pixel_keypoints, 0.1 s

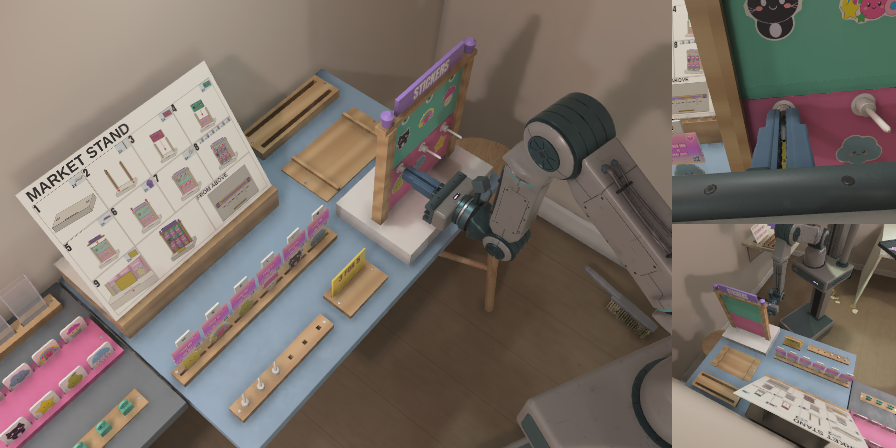R 146 -96 1349, -76 -54 36, 65 -62 43, 4. Base. Camera 1218, 1 -57 -83

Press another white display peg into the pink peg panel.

R624474500571430501576422499 B500500500
